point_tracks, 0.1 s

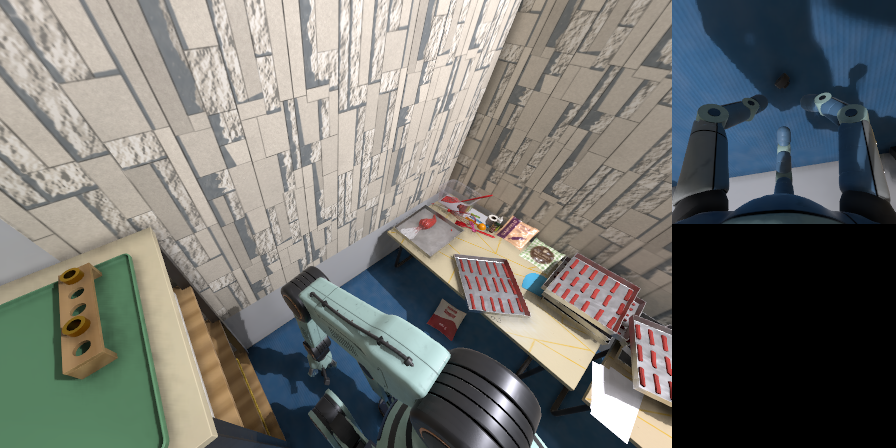R -62 584 1025, 1 70 71, -98 -12 13, 44, tips 0 -30 147, 26 15 147, -26 15 147. Base. Camera 1256, 0 -69 -73
0: (318.4, 354.4, 0.939)
1: (327.7, 365.1, 1.021)
2: (312.7, 362.1, 1.029)
3: (0.000, -0.030, 0.147)
4: (0.026, 0.015, 0.147)
5: (-0.026, 0.015, 0.147)
base: (0.000, 0.000, 0.000)

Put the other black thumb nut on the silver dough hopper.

0: (318.4, 354.4, 0.939)
1: (327.8, 365.1, 1.021)
2: (312.6, 362.1, 1.029)
base: (-0.006, 0.000, 0.000)
